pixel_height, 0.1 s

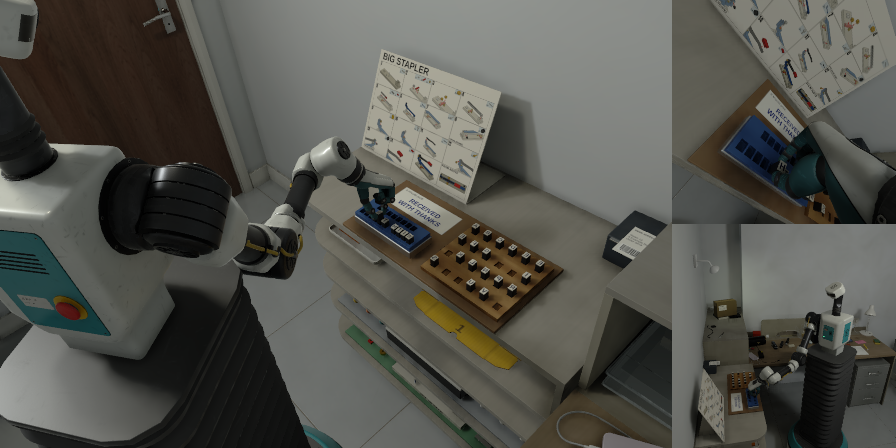R -28 890 1007, 7 96 -26, 79 11 61, 4, tips 15 33 125, 15 60 126, 7 44 69, -10 41 62, -21 40 56. Base. Camera 965, -10 67 74, 99 15 0

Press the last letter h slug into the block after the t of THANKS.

R378212071500497500496t500504499i500496499m500500500r500500500l500500499 B500500500
